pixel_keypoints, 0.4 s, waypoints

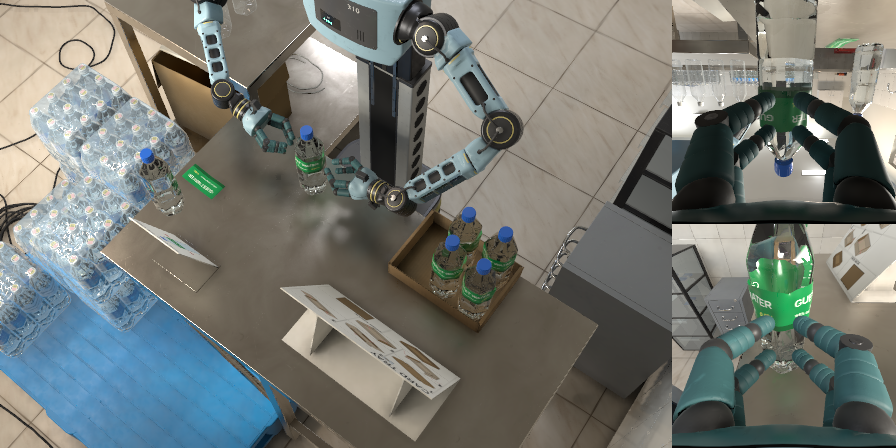R -136 -221 2048, 78 62 -7, -60 72 -35, 16, tips 19 -16 132, 19 16 131, -19 16 131, -19 -16 131. L -5 -140 1995, -76 -38 53, -61 72 -35, 16, tips 19 16 131, 19 -16 131, -19 -16 131, -19 16 131. Base. Camera 1840, -5 -47 -88

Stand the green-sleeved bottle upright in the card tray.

R412329494450362496440378495t500494499i500505500m500505500r500495500 L532437489492423490502406492t500506500i500493500m500494500r500506500 B500500500
